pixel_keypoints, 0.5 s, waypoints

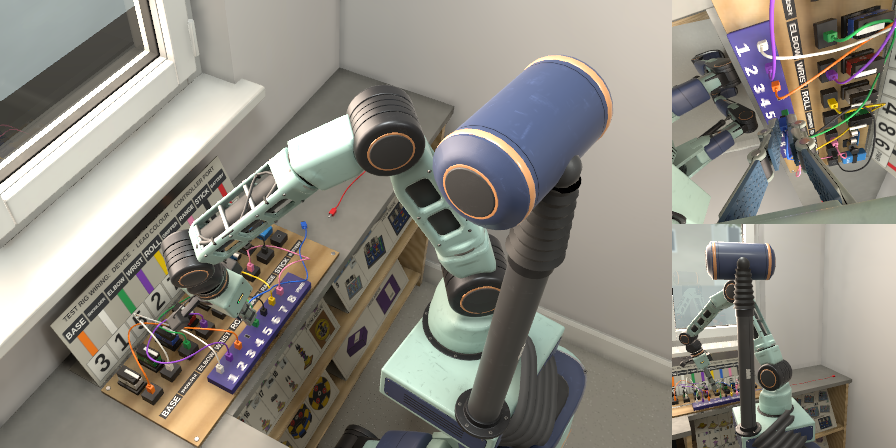R -169 163 1309, 18 40 90, -87 -36 33, 11. Base. Camera 1187, 0 -67 -74

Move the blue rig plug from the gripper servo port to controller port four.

R388617519413649519404643516 B500500500
